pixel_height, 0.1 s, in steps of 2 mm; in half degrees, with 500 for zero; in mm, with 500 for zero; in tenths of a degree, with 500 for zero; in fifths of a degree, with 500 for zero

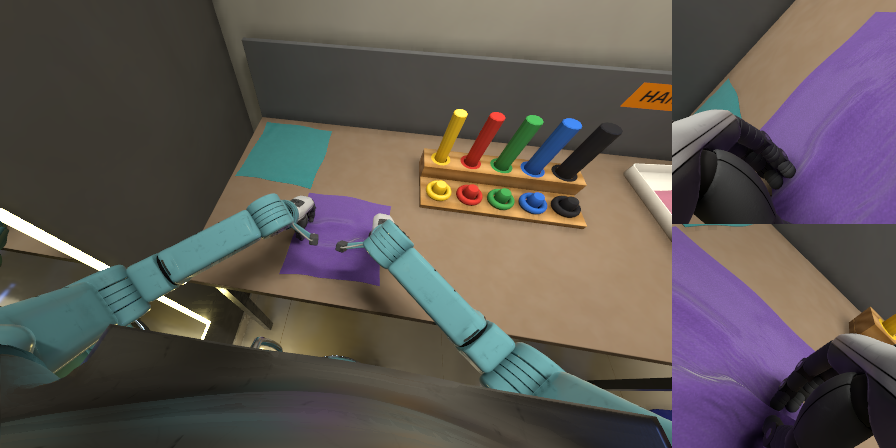R 106 599 324, 0 100 1, 27 -1 96, 13, tips 17 40 119, 20 62 122, 5 73 123. L -82 597 376, 1 100 2, -26 2 -96, 45, tips 14 -13 125, 21 -73 125, 4 -73 126. Base. Head 9 57. Camera 1412, 0 84 54, 100 0 0

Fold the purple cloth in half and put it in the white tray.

R375244406500500500487t500510497i500491497m500488498 L304226406500500500496t502493499i500504499m500502499 B500500500 E499500
